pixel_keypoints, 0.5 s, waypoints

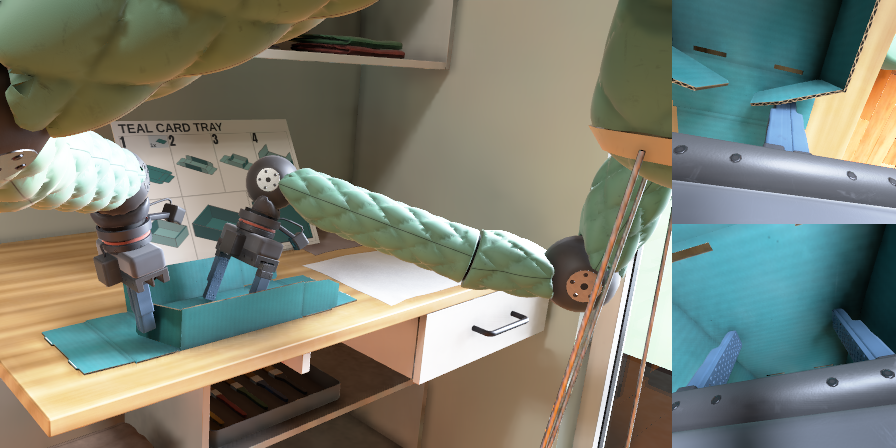R -174 128 1069, -34 94 -2, 67 23 -70, 99. L -267 137 921, 8 92 38, 67 23 -71, 0. Base. Camera 1221, 7 -97 -25

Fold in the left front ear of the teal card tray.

R418516500372602502415639499 L318521534336636533330629532
